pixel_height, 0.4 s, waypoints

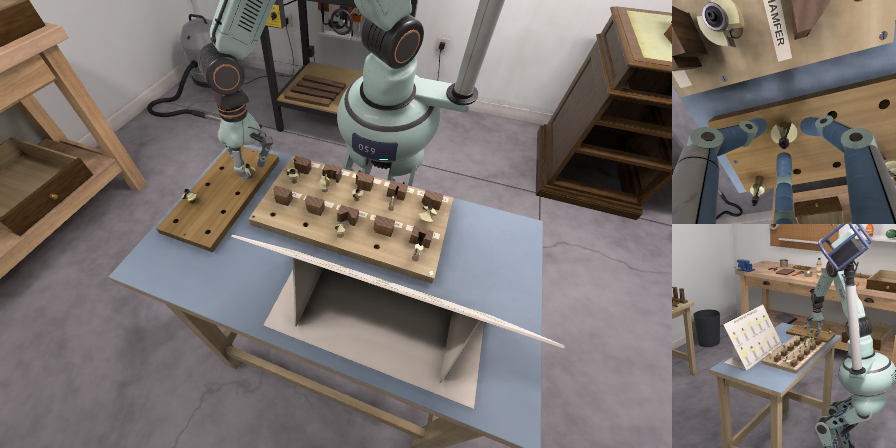R -226 572 629, 0 100 0, -91 0 -42, 42, tips 0 -29 147, 25 14 147, -25 15 147. Base. Camera 612, -1 79 61, 100 1 0

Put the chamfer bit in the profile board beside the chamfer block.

R249169024500500500489t500505500i494497500m504497500 B500500500
